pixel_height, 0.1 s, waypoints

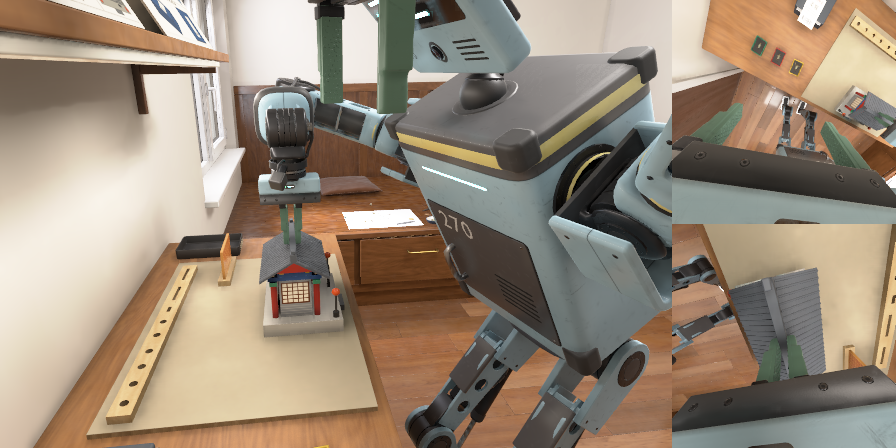R -90 304 785, 0 100 0, -99 0 -12, 11. L 18 18 376, 0 100 0, -37 0 93, 110. Base. Camera 478, -1 34 94, 100 2 0

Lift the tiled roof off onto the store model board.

R291228190500500500489 L355091460500500500500 B500500500
